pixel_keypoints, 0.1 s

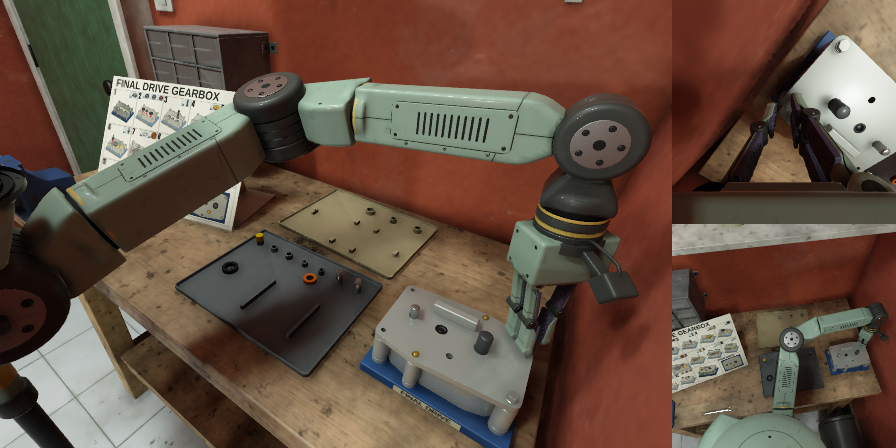R 248 134 430, 3 88 48, -100 7 -6, 17. Base. Camera 432, 4 -84 -54

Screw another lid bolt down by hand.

R721538499704651509682663489 B500500500
